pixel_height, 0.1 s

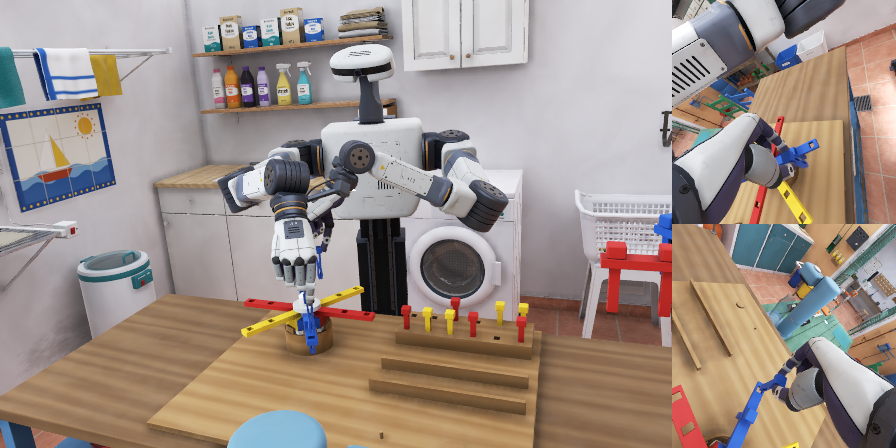R -80 387 892, 0 100 0, 12 0 -99, 5, tips 15 32 124, 16 60 126, 6 45 63, -10 43 56, -22 41 51. L -74 382 1142, 0 100 0, 97 0 23, 6, tips 15 -31 124, 16 -59 126, 6 -45 63, -10 -42 56, -22 -41 51. Base. Camera 570, -2 28 96, 100 8 0

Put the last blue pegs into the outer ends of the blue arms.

R307295180499500500495t502515495i502486495m500500500r500500500l501499501 L299246187500512501494t501485496i502514495m500500500r500500500l500500500 B500500500
